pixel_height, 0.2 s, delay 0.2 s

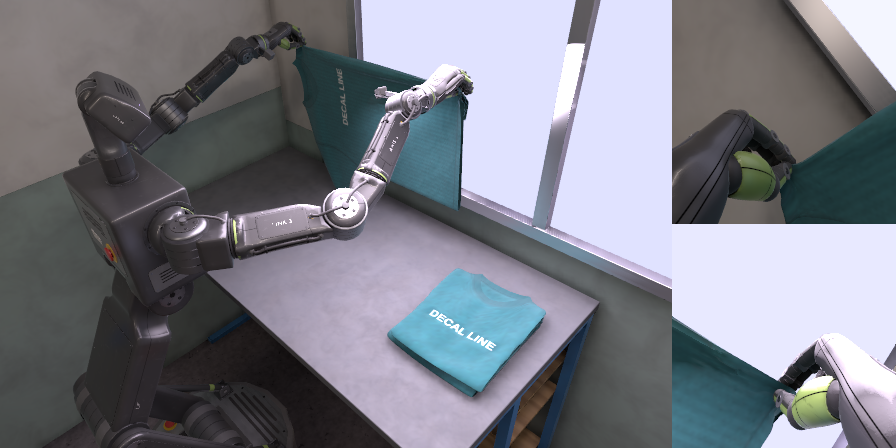R 266 527 1231, 58 62 53, 46 -79 42, 0, tips 15 45 121, 16 60 125, 4 57 125, -12 52 122, -28 53 109. L -155 524 1686, 58 62 53, -45 79 -42, 0, tips 14 -51 120, 20 -56 126, 4 -54 125, -12 -50 122, -27 -51 109. Base. Camera 1061, -5 60 80, 100 7 0

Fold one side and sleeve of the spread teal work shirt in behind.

R447104508499500502500t505529482i504477490m501489495r500501500l500500500 L293055510498500502500t506474484i500522490m501510495r500500500l500500500 B500500500
